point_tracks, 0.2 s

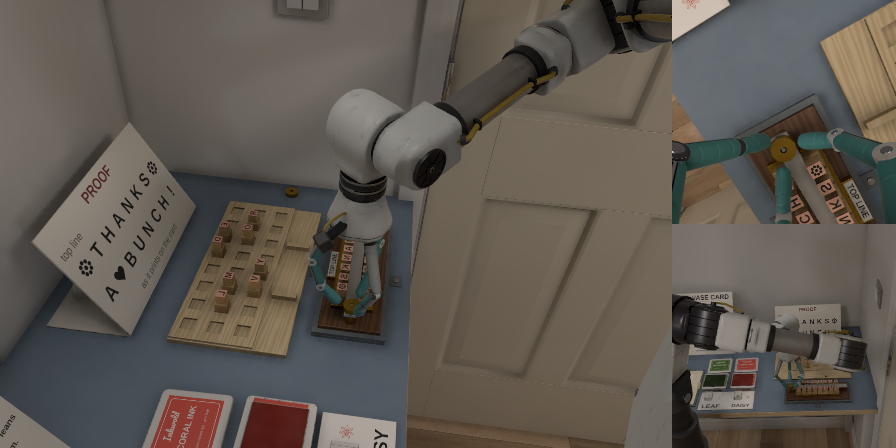R 24 112 844, -5 77 64, -41 -60 69, 30, tips 0 -21 199, 19 11 199, -19 11 200. Base. Camera 691, 5 -77 -64
0: (356.6, 237.9, 0.767)
1: (358.3, 310.1, 0.827)
2: (343.9, 286.8, 0.861)
3: (0.000, -0.021, 0.199)
4: (0.019, 0.011, 0.199)
5: (-0.019, 0.011, 0.200)
base: (0.000, 0.000, 0.000)

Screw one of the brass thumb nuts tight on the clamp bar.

0: (356.7, 237.8, 0.768)
1: (365.8, 305.0, 0.835)
2: (336.8, 291.4, 0.854)
5: (-0.018, 0.010, 0.200)
